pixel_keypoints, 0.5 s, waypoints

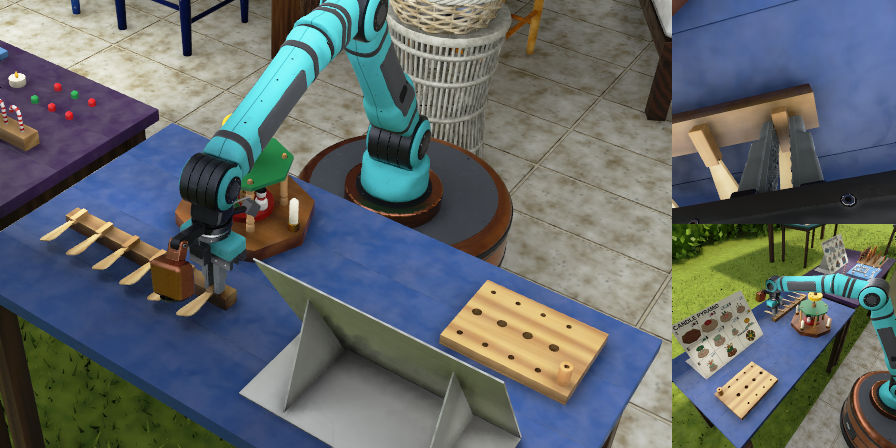R -216 107 1761, -4 78 62, 82 38 -42, 11. Camera 1230, 5 -78 -62

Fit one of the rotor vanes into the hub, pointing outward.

R382432479378512478389517482
